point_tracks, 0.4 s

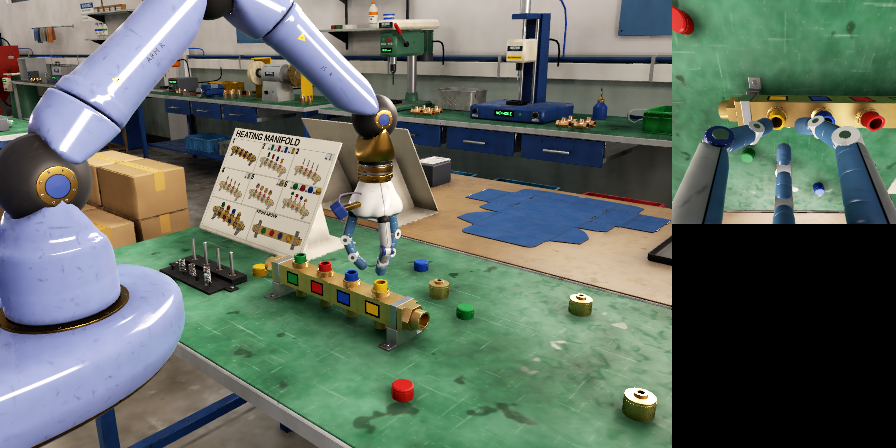R 69 67 1044, 3 95 30, -28 -28 92, 29, tips 0 -23 147, 20 11 146, -19 11 147. Base. Camera 506, -3 -95 -30
0: (374.2, 194.8, 1.009)
1: (379.7, 266.3, 1.022)
2: (370.2, 256.7, 1.067)
3: (0.000, -0.023, 0.147)
4: (0.020, 0.011, 0.146)
5: (-0.019, 0.011, 0.147)
base: (0.000, 0.000, 0.000)

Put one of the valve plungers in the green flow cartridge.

0: (335.7, 180.9, 1.055)
1: (341.4, 249.7, 1.067)
2: (333.5, 240.9, 1.114)
3: (0.000, -0.024, 0.147)
4: (0.020, 0.012, 0.146)
5: (-0.021, 0.011, 0.147)
